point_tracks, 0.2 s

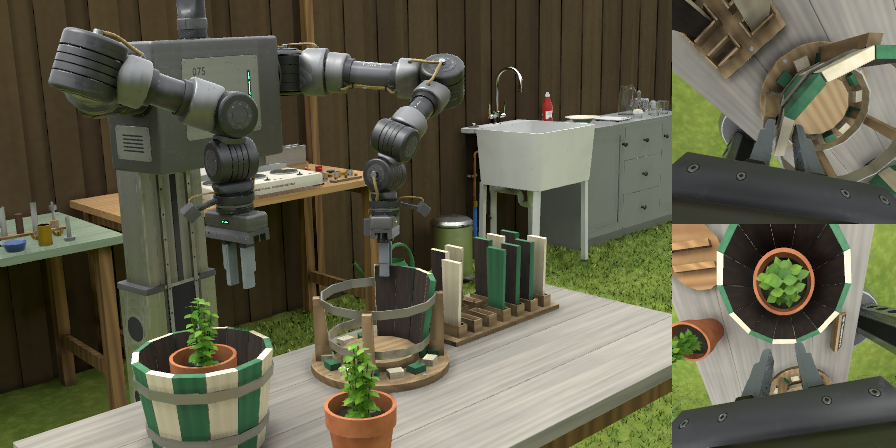R -165 96 1474, 5 97 22, -75 -10 65, 30. L 108 100 1859, 1 100 8, -21 8 -97, 24. Base. Camera 684, -4 -97 -22
0: (234.3, 210.4, 1.448)
1: (249.6, 280.4, 1.458)
2: (230.1, 276.3, 1.490)
10: (384.1, 214.0, 1.850)
11: (383.1, 270.3, 1.838)
12: (386.2, 267.6, 1.881)
base: (0.000, 0.000, 0.000)

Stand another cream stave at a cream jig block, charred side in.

0: (234.3, 210.4, 1.448)
1: (249.7, 280.4, 1.458)
2: (230.1, 276.2, 1.490)
10: (384.3, 214.1, 1.849)
11: (383.0, 270.4, 1.838)
12: (386.2, 267.6, 1.881)
